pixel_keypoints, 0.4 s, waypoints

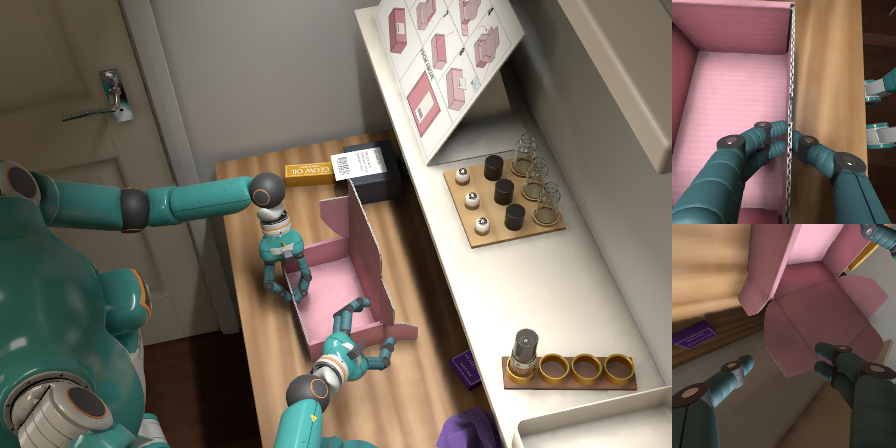R 71 185 1666, 50 -41 76, -62 -78 -2, 66, tips 0 -42 146, 12 41 147, -12 41 147. L -87 146 1871, 20 90 38, -96 27 -12, 0, tips 0 11 143, 12 -3 145, -12 -3 143. Base. Camera 1595, -6 -62 -79

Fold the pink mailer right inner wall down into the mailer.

R472686509525688501505641515t500511499i500490499m500490499 L444533506451612507461608507t500479489i500517492m500515494 B500500500
